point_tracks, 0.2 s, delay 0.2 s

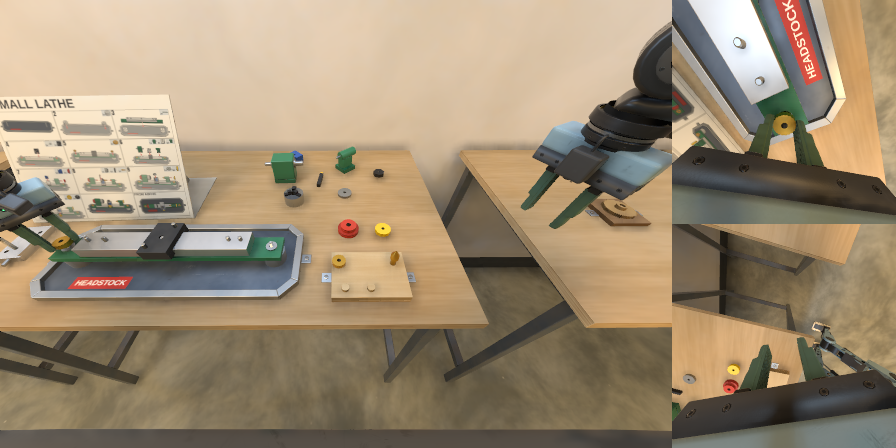R 337 -21 367, -1 69 73, 46 65 -61, 37. L -582 34 478, 0 68 73, -61 58 -54, 28. Base. Head 0 46. Camera 441, 0 -69 -72
0: (610.2, 139.2, 0.279)
1: (526.7, 199.7, 0.384)
2: (562.4, 221.4, 0.349)
10: (-3.4, 195.3, 0.390)
11: (43.9, 246.4, 0.465)
12: (73.0, 232.1, 0.491)
base: (0.000, 0.000, 0.000)
head: (0.001, 0.808)

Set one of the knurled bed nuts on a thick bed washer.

0: (610.2, 139.3, 0.279)
1: (526.7, 199.8, 0.384)
2: (562.4, 221.5, 0.349)
10: (-1.7, 196.3, 0.391)
11: (55.9, 239.6, 0.480)
12: (64.9, 240.0, 0.479)
